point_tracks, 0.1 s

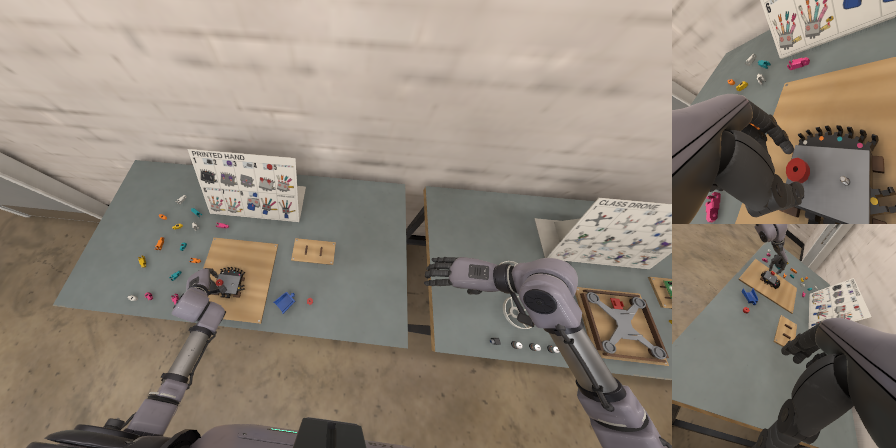R 318 172 628, 0 39 92, -96 -26 11, 96, tips 15 -12 123, 26 105 124, 5 106 125, -16 106 122, -40 102 103. L -462 224 863, 1 40 92, 54 77 -34, 19, tips 15 -22 124, 23 -70 126, 5 -43 74, -11 -40 66, -27 -38 59. Base. Camera 944, 0 -39 -92
0: (472.7, 277.3, 0.518)
1: (469.5, 290.4, 0.622)
2: (427.6, 278.4, 0.634)
3: (0.015, -0.012, 0.123)
4: (0.026, 0.105, 0.124)
5: (0.005, 0.106, 0.125)
6: (-0.016, 0.106, 0.122)
7: (-0.040, 0.102, 0.103)
10: (197.3, 275.6, 0.753)
11: (217.0, 285.7, 0.856)
12: (213.3, 276.9, 0.870)
13: (0.015, -0.022, 0.124)
14: (0.023, -0.070, 0.126)
15: (0.005, -0.043, 0.074)
16: (-0.011, -0.040, 0.066)
17: (-0.027, -0.038, 0.059)
base: (0.000, 0.000, 0.000)

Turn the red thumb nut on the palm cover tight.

0: (472.9, 277.2, 0.517)
1: (469.6, 290.3, 0.622)
2: (427.7, 278.3, 0.634)
10: (198.1, 275.7, 0.753)
11: (219.7, 283.7, 0.859)
12: (211.7, 278.8, 0.867)
14: (0.022, -0.070, 0.126)
15: (0.005, -0.044, 0.074)
